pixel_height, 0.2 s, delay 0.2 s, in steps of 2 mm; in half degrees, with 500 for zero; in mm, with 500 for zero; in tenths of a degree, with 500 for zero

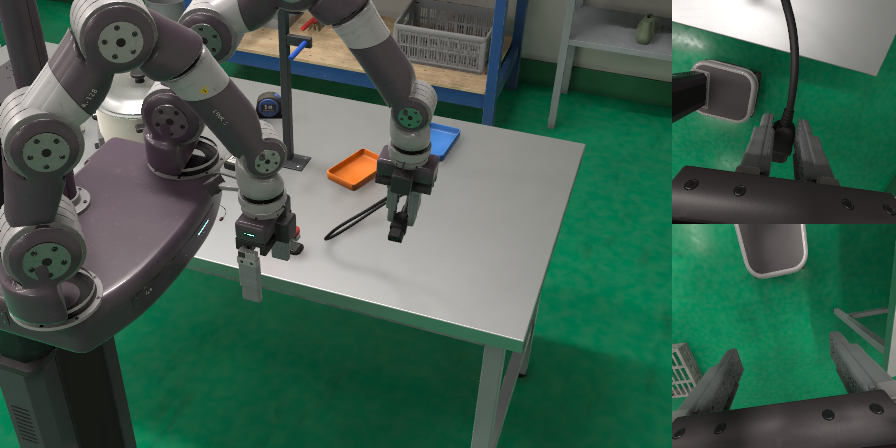R -108 898 1058, 0 100 0, 36 0 93, 94. L 113 929 1248, -4 100 7, 95 6 -30, 25. Base. Camera 2028, 0 61 80, 100 0 0

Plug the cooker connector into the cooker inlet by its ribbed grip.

R266271565 L401213549500500500476 B500500500
